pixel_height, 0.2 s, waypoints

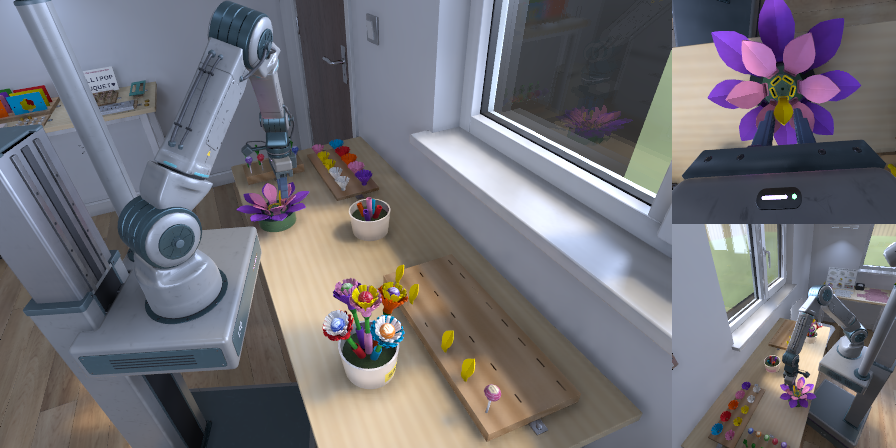R -213 630 1047, -7 100 -2, -32 0 95, 27. Base. Camera 704, -5 59 81, 100 9 0

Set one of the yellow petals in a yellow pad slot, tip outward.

R282192067500500499499 B500500500
